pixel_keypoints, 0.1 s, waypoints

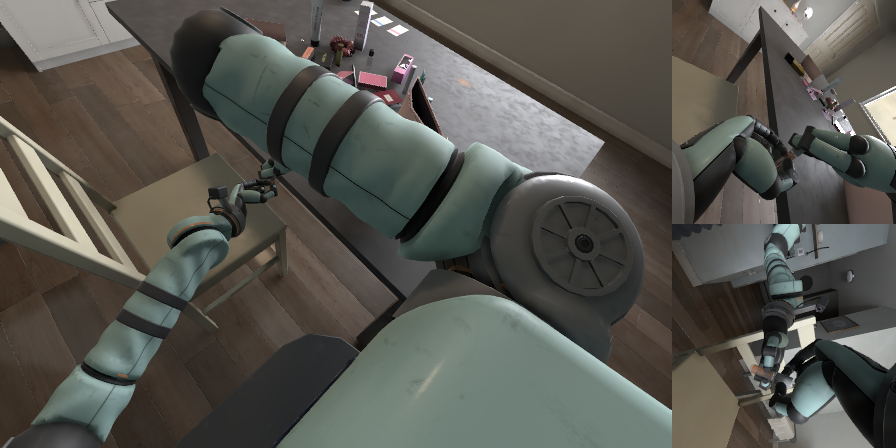R -137 -99 577, -66 20 73, -67 28 -68, 1, tips 14 29 90, 15 47 91, 6 38 53. L -126 -82 585, 83 -35 43, 56 44 -71, 0, tips 14 -29 90, 15 -46 93, 5 -38 53. Camera 542, 13 -51 -85

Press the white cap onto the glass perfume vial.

R466391497436424494429426501t505519489i504481486m500500501 L380466496441442492436435500t506479486i505519485m500500500
